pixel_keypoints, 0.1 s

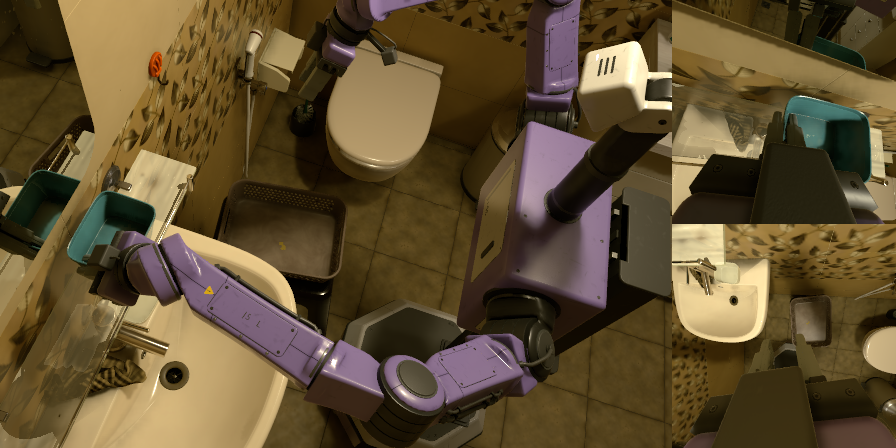R -49 -250 1097, -50 54 68, -1 -79 61, 34. L -366 65 918, -75 3 66, 28 -89 36, 9. Camera 2085, 17 -47 -87

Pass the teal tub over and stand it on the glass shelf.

R505216500472306500472277500 L301572517263559514256580516
